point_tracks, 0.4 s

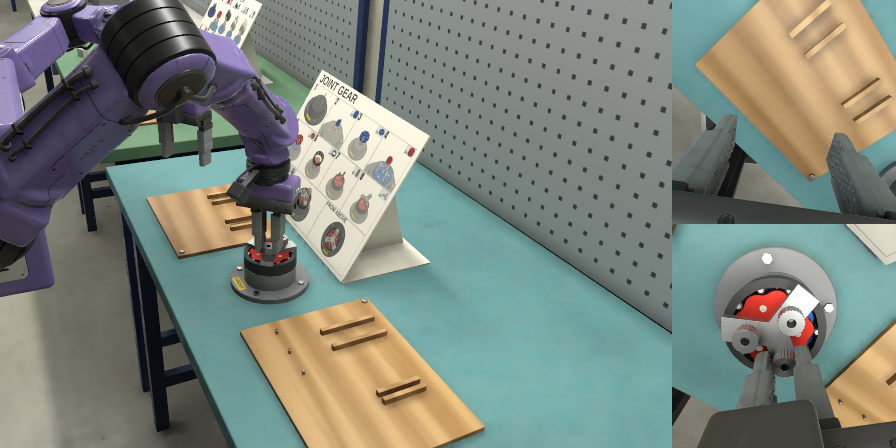R -113 32 1065, -5 87 49, 97 17 -20, 20. L -296 -138 1248, -6 87 48, 92 23 -32, 76. Base. Camera 1490, 6 -87 -48
0: (267.5, 177.2, 1.007)
1: (256.7, 239.7, 1.069)
2: (278.9, 243.8, 1.061)
10: (181.7, 94.2, 1.190)
11: (206.2, 158.1, 1.233)
12: (165.1, 148.4, 1.263)
base: (0.000, 0.000, 0.000)

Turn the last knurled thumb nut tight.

0: (268.0, 177.5, 1.006)
1: (254.5, 247.0, 1.048)
2: (280.8, 237.1, 1.081)
10: (181.9, 94.3, 1.190)
11: (206.4, 158.2, 1.233)
12: (165.2, 148.5, 1.263)
